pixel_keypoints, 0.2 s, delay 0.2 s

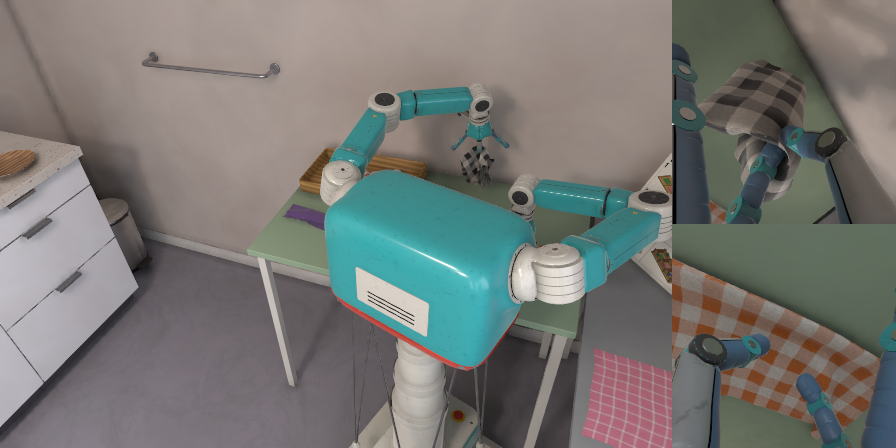R 510 77 1457, 11 76 64, -75 -36 56, 32, tips 0 -23 123, 94 0 110, 0 22 123, -96 0 108. L 472 -252 1682, 23 56 80, 16 -83 54, 0, tips 0 6 123, 83 0 119, 0 -6 124, -85 0 118. Base. Camera 1095, -9 -78 -62

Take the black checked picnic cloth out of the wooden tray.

R682491500687545498668533502t500500500i502500498m500500500r500500500 L650350499651386499650393499t500478484i501500498m500532473r500500500
